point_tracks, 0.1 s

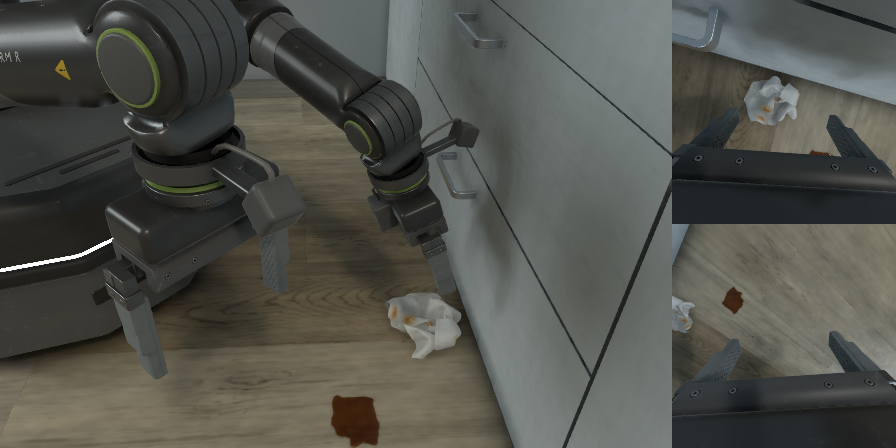R -92 71 434, 0 81 58, -66 43 -61, 110. L 118 39 715, 33 72 61, 24 56 -79, 110. Camera 607, 0 -82 -58
0: (195.2, 182.3, 0.365)
1: (277.6, 272.8, 0.474)
2: (145.4, 361.7, 0.395)
10: (402.4, 182.6, 0.642)
11: (446.3, 286.0, 0.664)
12: (408.6, 225.0, 0.767)

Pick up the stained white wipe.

0: (197.6, 202.4, 0.374)
1: (278.0, 286.7, 0.483)
2: (148.9, 376.4, 0.404)
10: (401.7, 194.3, 0.651)
11: (445.0, 296.0, 0.673)
12: (407.9, 234.3, 0.776)
